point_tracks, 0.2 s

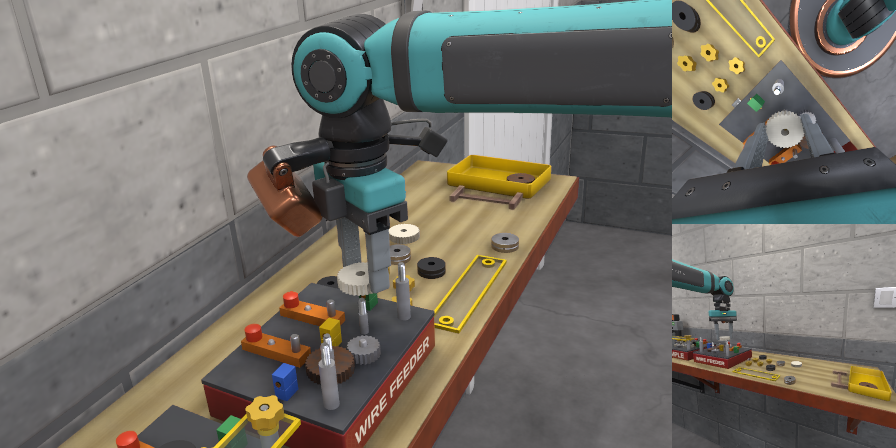R 32 50 691, 9 90 43, 49 33 -81, 47. Camera 1350, -9 -90 -42
0: (355.2, 166.3, 0.640)
1: (348.7, 257.1, 0.718)
2: (380.5, 280.8, 0.664)

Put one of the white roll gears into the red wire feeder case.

0: (355.1, 176.7, 0.644)
1: (350.2, 268.1, 0.717)
2: (377.4, 288.5, 0.671)
